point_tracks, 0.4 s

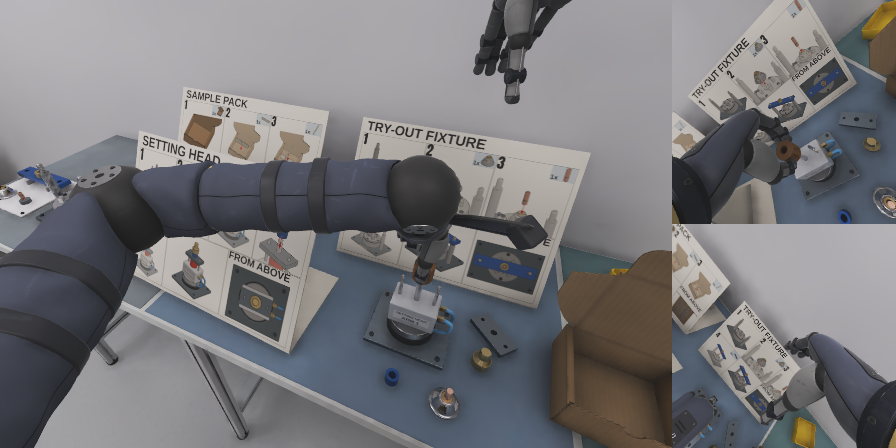R 205 -186 416, 0 77 64, 6 -64 77, 96, tips 15 -12 123, 21 106 124, 4 106 125, -13 107 122, -28 104 102. L 136 65 501, 0 77 64, -41 58 -70, 25, tips 15 -26 124, 24 -66 125, 6 -66 125, -10 -41 56, -22 -42 51. Base. Camera 534, 0 -77 -64
0: (532.2, -44.9, 0.339)
1: (512.0, 91.9, 0.371)
2: (482.8, 64.8, 0.460)
3: (0.015, -0.012, 0.123)
4: (0.021, 0.106, 0.124)
5: (0.004, 0.106, 0.125)
6: (-0.013, 0.107, 0.122)
7: (-0.028, 0.104, 0.102)
10: (439.7, 202.4, 0.424)
11: (420.4, 275.9, 0.485)
12: (427.0, 256.0, 0.517)
13: (0.015, -0.026, 0.124)
14: (0.024, -0.066, 0.125)
15: (0.006, -0.066, 0.125)
16: (-0.010, -0.041, 0.056)
17: (-0.022, -0.042, 0.051)
base: (0.000, 0.000, 0.000)

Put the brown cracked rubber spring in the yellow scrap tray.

0: (532.3, -44.4, 0.339)
1: (511.9, 92.2, 0.371)
2: (482.9, 65.1, 0.460)
10: (425.8, 170.3, 0.393)
11: (408.0, 249.5, 0.459)
12: (413.6, 236.5, 0.480)
13: (0.017, -0.038, 0.121)
14: (0.023, -0.059, 0.123)
15: (0.006, -0.061, 0.123)
16: (-0.010, -0.042, 0.056)
